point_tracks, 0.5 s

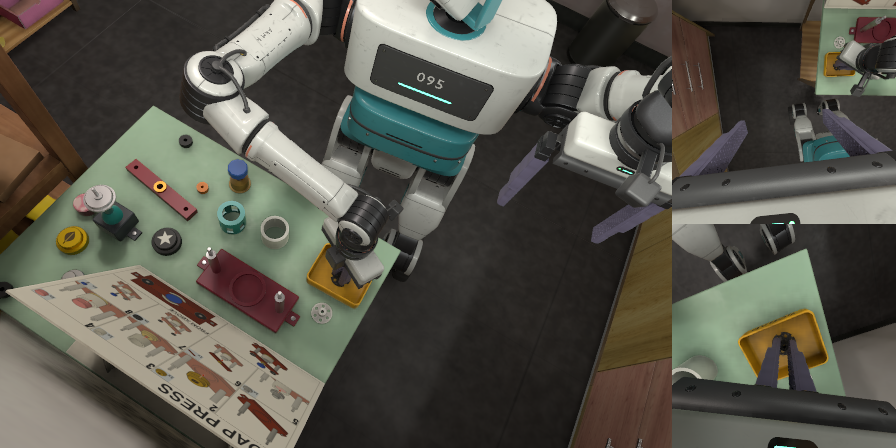R 12 102 934, -12 42 90, 51 80 -30, 13. L 302 -15 642, -12 41 90, -92 -38 5, 128. Camera 1758, 12 -41 -90
0: (349.4, 251.9, 0.826)
1: (336.6, 266.4, 0.939)
2: (345.1, 280.1, 0.929)
10: (608.0, 167.5, 0.533)
11: (501.6, 192.6, 0.646)
12: (602.6, 232.7, 0.638)

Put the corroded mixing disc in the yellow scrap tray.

0: (349.3, 252.2, 0.827)
1: (334.7, 263.5, 0.943)
2: (347.0, 283.5, 0.928)
10: (607.8, 167.5, 0.533)
11: (501.5, 192.6, 0.646)
12: (602.5, 232.7, 0.638)
